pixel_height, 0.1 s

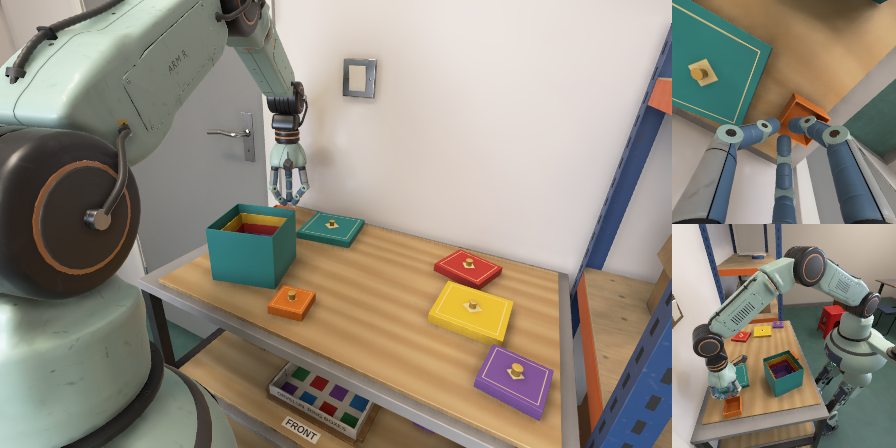R -112 339 867, 0 100 -1, -92 1 39, 13, tips 0 -14 146, 12 8 147, -13 7 146. Base. Camera 417, 1 43 90, 100 -3 0

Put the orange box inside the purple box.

R288198078500500500501t500500499i500500500m500500500
